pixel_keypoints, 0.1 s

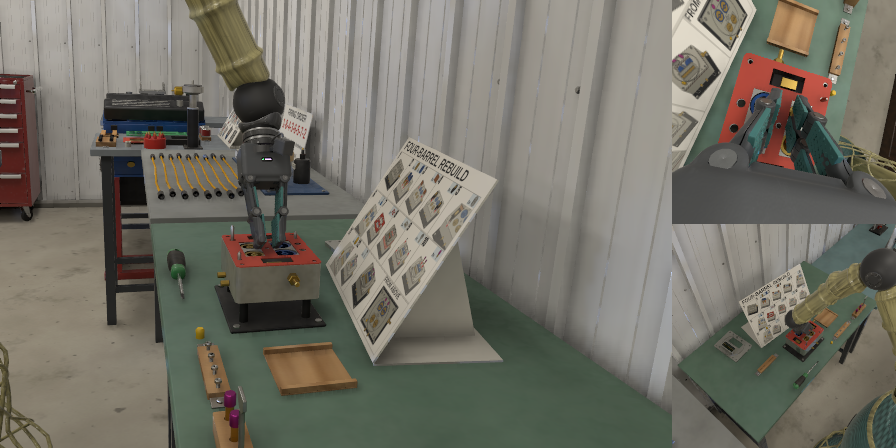R -107 17 1029, 10 97 -24, -95 2 -30, 17. Base. Camera 413, 6 -97 -26

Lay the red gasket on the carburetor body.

R427410500447515501418516499 B500500500
